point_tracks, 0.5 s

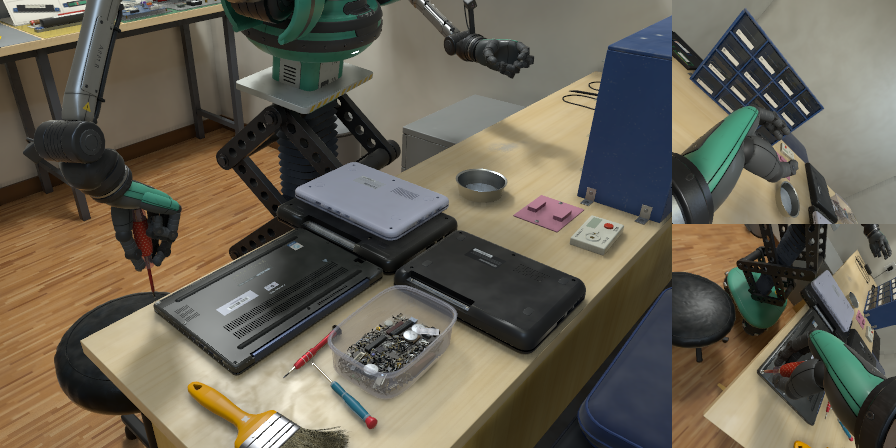R -273 49 878, 1 93 36, 53 -31 79, 10, tips 16 32 124, 24 58 125, 6 56 125, -10 43 56, -22 42 51. L 373 -357 1317, -19 52 -83, -98 -5 20, 42, tips 15 -18 124, 23 -75 126, 6 -75 125, -10 -40 66, -21 -39 60. Base. Camera 584, -2 -86 -51
0: (137.0, 177.6, 0.835)
1: (139.2, 260.6, 0.866)
2: (154.9, 253.5, 0.890)
3: (0.016, 0.032, 0.124)
4: (0.024, 0.058, 0.125)
5: (0.006, 0.056, 0.125)
6: (-0.010, 0.043, 0.056)
7: (-0.022, 0.042, 0.051)
10: (504.1, 43.9, 1.416)
11: (491.6, 59.2, 1.323)
12: (520.9, 59.2, 1.310)
13: (0.015, -0.018, 0.124)
14: (0.023, -0.075, 0.126)
15: (0.006, -0.075, 0.125)
16: (-0.010, -0.040, 0.066)
17: (-0.021, -0.039, 0.060)
base: (0.000, 0.000, 0.000)

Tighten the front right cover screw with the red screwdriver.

0: (119.4, 180.8, 0.829)
1: (148.7, 258.8, 0.871)
2: (144.9, 254.3, 0.888)
3: (0.018, 0.049, 0.119)
4: (0.022, 0.048, 0.121)
5: (0.006, 0.053, 0.123)
6: (-0.010, 0.044, 0.056)
7: (-0.021, 0.042, 0.050)
10: (504.2, 43.9, 1.416)
11: (491.7, 59.2, 1.323)
12: (521.1, 59.3, 1.311)
13: (0.015, -0.018, 0.125)
16: (-0.010, -0.041, 0.066)
